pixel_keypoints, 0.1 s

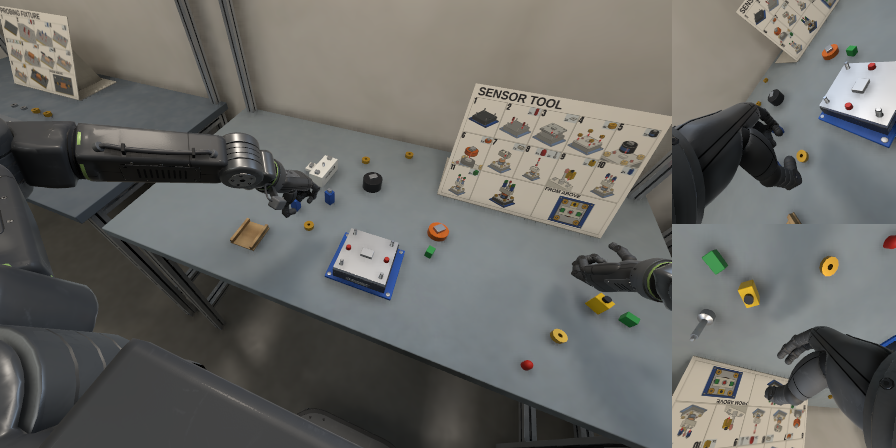R 517 62 552, 35 -53 77, -46 62 64, 41, tips 12 12 105, 20 66 106, 5 67 105, -9 34 55, -18 32 50. L -77 -35 626, 0 64 77, -71 54 -45, 20, tips 14 -17 90, 14 -62 92, 5 -36 62, -9 -34 55, -18 -32 50. Base. Head 22 50. Camera 593, 0 -64 -77

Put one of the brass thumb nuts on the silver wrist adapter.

R791619461780589507745599480t500500501r500500500l500500500 L459411500457483497473467502t500501501i501500500m500500500r500500500l501500499 B500500500
